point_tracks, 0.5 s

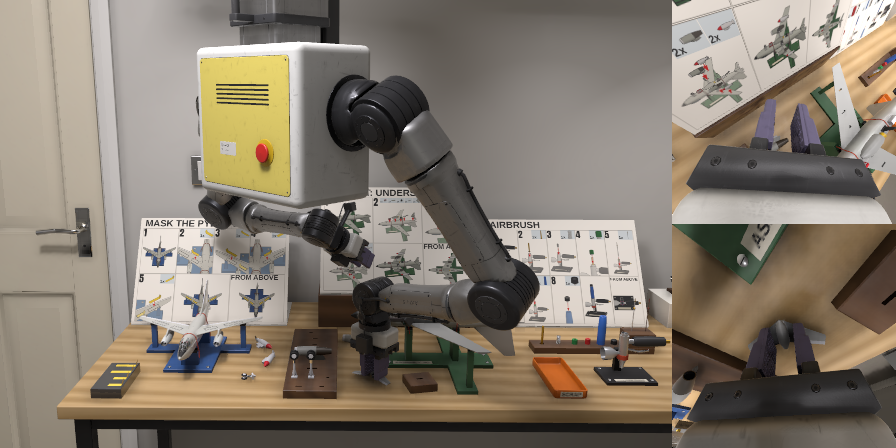R 85 323 1453, 1 97 23, 77 14 -63, 25. L 70 88 1654, 61 45 65, 70 6 -71, 22. Base. Camera 643, 0 -98 -21
0: (373.7, 318.0, 1.425)
1: (365.4, 366.4, 1.467)
2: (381.6, 372.0, 1.439)
10: (333.4, 237.2, 1.577)
11: (368.9, 259.0, 1.639)
12: (356.6, 257.3, 1.669)
base: (0.000, 0.000, 0.000)

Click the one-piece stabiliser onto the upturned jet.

0: (373.8, 318.0, 1.425)
1: (369.9, 367.9, 1.459)
2: (377.2, 370.5, 1.446)
10: (333.5, 237.2, 1.576)
11: (369.0, 259.0, 1.639)
12: (356.7, 257.3, 1.669)
